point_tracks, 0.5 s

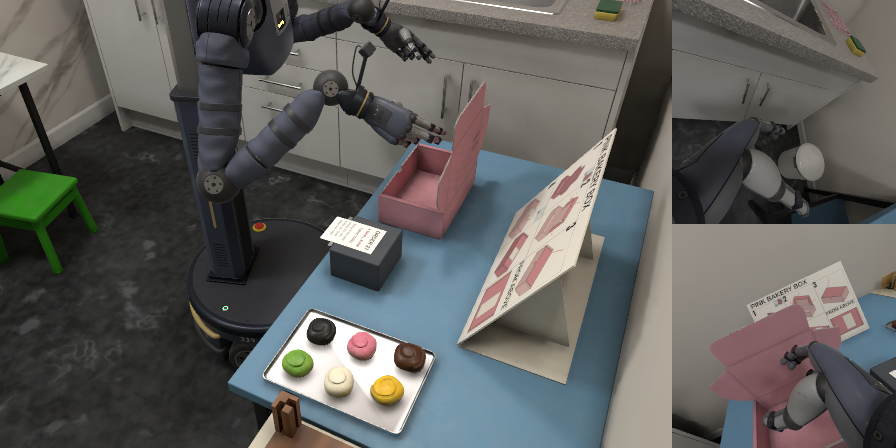R 193 -211 1308, 74 12 66, 50 55 -66, 75, tips 15 1 124, 24 91 126, 6 91 125, -10 40 66, -22 39 60. L 251 -476 1738, 66 74 -13, -42 21 -88, 96, tips 15 12 123, 24 -105 124, 6 -106 125, -10 -40 66, -22 -39 60. Base. Camera 890, -3 -77 -64
0: (386.6, 111.1, 1.228)
1: (411.9, 114.9, 1.339)
2: (438.6, 134.7, 1.276)
3: (0.015, 0.001, 0.124)
4: (0.024, 0.091, 0.126)
5: (0.006, 0.091, 0.125)
6: (-0.010, 0.040, 0.066)
7: (-0.022, 0.039, 0.060)
10: (394.8, 26.3, 1.755)
11: (416.9, 55.0, 1.687)
12: (428.7, 56.4, 1.790)
13: (0.015, 0.012, 0.123)
14: (0.024, -0.105, 0.124)
15: (0.006, -0.106, 0.125)
16: (-0.010, -0.040, 0.066)
17: (-0.022, -0.039, 0.060)
base: (0.000, 0.000, 0.000)

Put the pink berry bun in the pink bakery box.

0: (368.3, 149.6, 1.162)
1: (398.3, 155.8, 1.269)
2: (421.2, 177.3, 1.210)
3: (0.015, 0.004, 0.125)
4: (0.024, 0.088, 0.126)
5: (0.006, 0.089, 0.125)
6: (-0.010, 0.040, 0.067)
7: (-0.021, 0.039, 0.060)
10: (394.7, 26.2, 1.755)
11: (416.8, 55.0, 1.687)
12: (428.6, 56.4, 1.790)
14: (0.024, -0.106, 0.124)
15: (0.005, -0.106, 0.125)
17: (-0.021, -0.039, 0.061)
